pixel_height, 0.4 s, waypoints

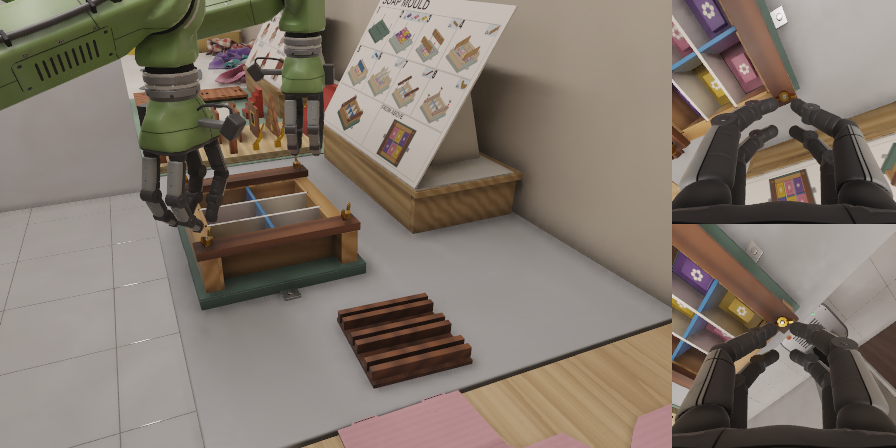R -183 285 590, 0 100 0, -41 0 -91, 13, tips 18 -14 147, 18 14 147, -18 14 146, -18 -14 146. L -53 283 860, 0 100 0, 8 0 100, 13, tips 18 14 147, 18 -14 147, -18 -14 147, -18 14 147. Base. Camera 407, 0 45 89, 100 1 0

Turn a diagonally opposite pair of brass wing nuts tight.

R189223116500388500499t500500500m500500500r500499500 L302144117500388500499t500499499i500500500m500500500r500500500 B500500500
